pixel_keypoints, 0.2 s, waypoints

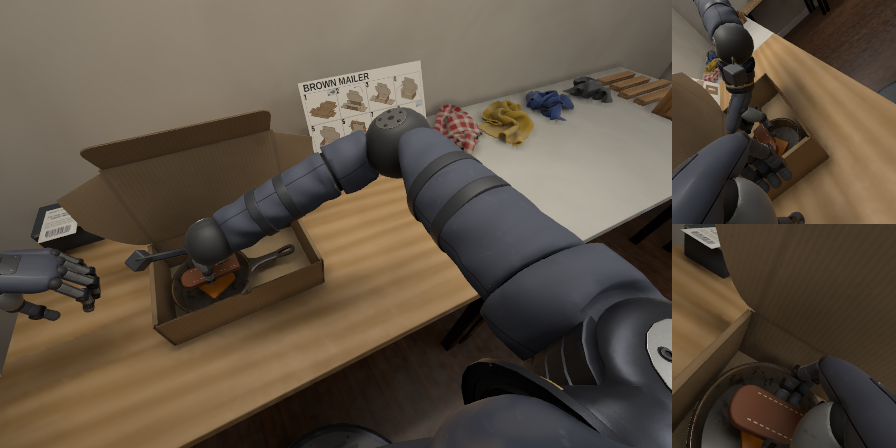R -277 100 625, -15 72 68, -44 -67 60, 41, tips 15 20 124, 24 75 126, 6 76 125, -10 43 55, -22 42 51. L -431 137 464, 0 67 74, -92 29 -27, 33, tips 14 -23 124, 20 -71 125, 4 -71 125, -13 -72 122, -28 -74 109. Base. Head -26 48. Camera 1380, 0 -67 -74

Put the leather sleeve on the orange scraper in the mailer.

R369525539378590543376566528t501516497i498486497m500497499r500500500l500500500 L171564499216633501251617498t500500500m500500500r500501500l500500500 B501500500 E502500
